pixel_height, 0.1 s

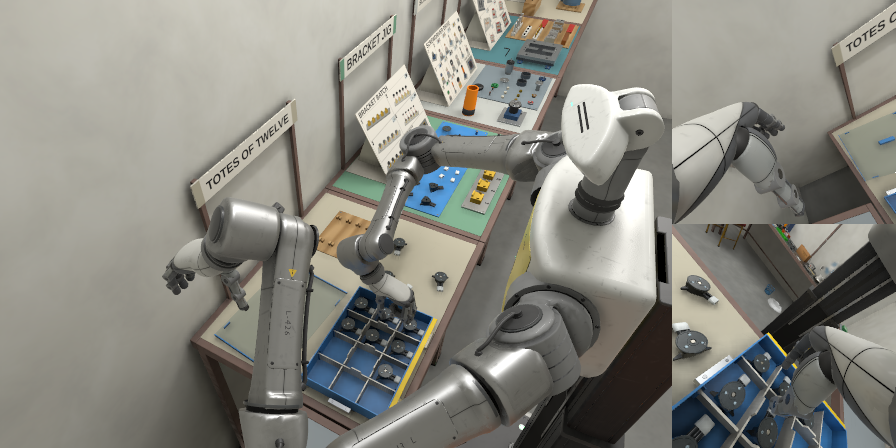R 127 1053 718, -2 98 -18, 95 -4 -31, 30, tips 13 18 134, 16 83 136, 7 47 80, -11 44 71. L -229 643 501, 0 100 0, 91 0 -41, 104, tips 9 10 133, 25 -112 135, 6 -113 135, -11 -113 131. Base. Camera 1133, -2 70 71, 100 3 0

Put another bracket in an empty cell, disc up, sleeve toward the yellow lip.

R398303078493538502500t500500500i500499500m500500500r500500500 L214288490500500500500 B500500500
